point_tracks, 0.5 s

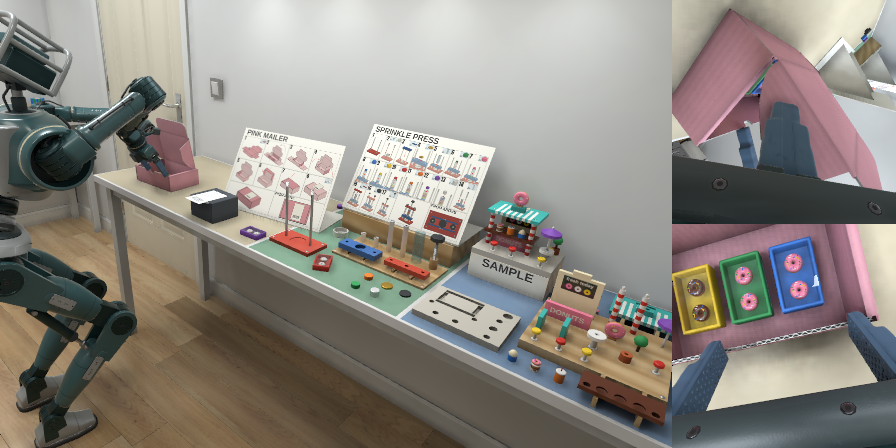R -698 -209 1737, 23 65 72, 81 28 -51, 101. L -769 -329 1894, 69 68 -23, 67 -73 -16, 0. Base. Camera 600, 7 -92 -39
0: (138.2, 145.1, 1.650)
1: (146.0, 165.7, 1.768)
2: (164.8, 172.7, 1.706)
10: (136.6, 127.3, 1.922)
11: (154.7, 143.5, 1.892)
12: (151.8, 147.0, 1.895)
base: (0.000, 0.000, 0.000)

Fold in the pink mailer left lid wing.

0: (139.5, 148.0, 1.658)
1: (146.8, 168.8, 1.775)
2: (165.6, 175.7, 1.712)
10: (135.1, 130.1, 1.874)
11: (157.7, 145.7, 1.863)
12: (155.2, 149.6, 1.867)
